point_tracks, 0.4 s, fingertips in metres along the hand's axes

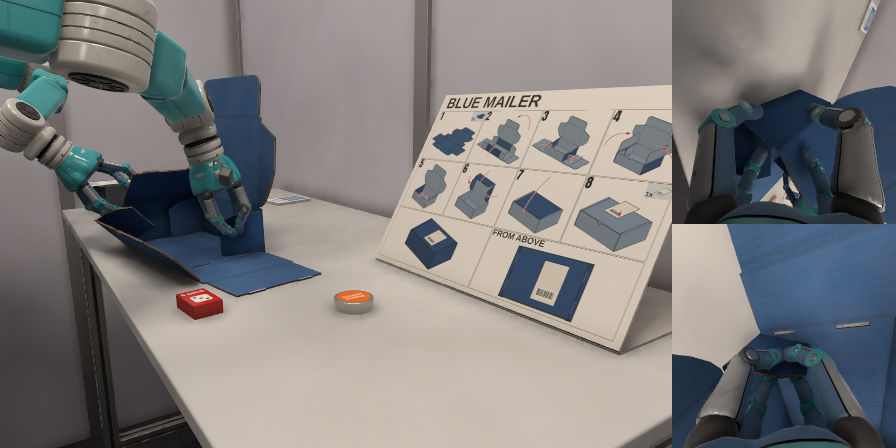R -174 8 901, 28 90 34, -92 14 37, 1, tips 0 -7 121, 7 0 122, 0 7 124, -7 0 121. L -399 -47 1002, 66 56 50, -12 -58 81, 63, tips 0 39 123, 38 0 123, 0 -37 123, -38 0 123. Base. Camera 244, -2 -98 -21
0: (207.7, 161.6, 0.860)
1: (238.2, 226.9, 0.897)
2: (227.8, 228.6, 0.905)
3 thumb: (0.000, -0.007, 0.121)
4 index: (0.007, 0.000, 0.122)
5 middle: (0.000, 0.007, 0.124)
6 ring: (-0.007, 0.000, 0.121)
10: (65.7, 158.9, 0.942)
11: (128.2, 186.7, 1.035)
12: (119.4, 210.3, 0.968)
13 thumb: (0.000, 0.039, 0.123)
14 index: (0.038, 0.000, 0.123)
15 middle: (0.000, -0.037, 0.123)
16 ring: (-0.038, 0.000, 0.123)
base: (0.000, 0.000, 0.000)

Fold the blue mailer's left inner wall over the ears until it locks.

0: (207.4, 167.0, 0.862)
1: (236.4, 232.6, 0.899)
2: (226.3, 234.1, 0.906)
3 thumb: (0.000, 0.018, 0.102)
4 index: (-0.028, 0.000, 0.088)
5 middle: (0.000, -0.030, 0.087)
6 ring: (0.027, 0.000, 0.090)
10: (66.6, 158.8, 0.948)
11: (129.1, 187.3, 1.041)
12: (117.8, 212.0, 0.968)
13 thumb: (0.000, 0.040, 0.123)
14 index: (0.040, 0.000, 0.123)
15 middle: (0.000, -0.041, 0.123)
16 ring: (-0.040, 0.000, 0.123)
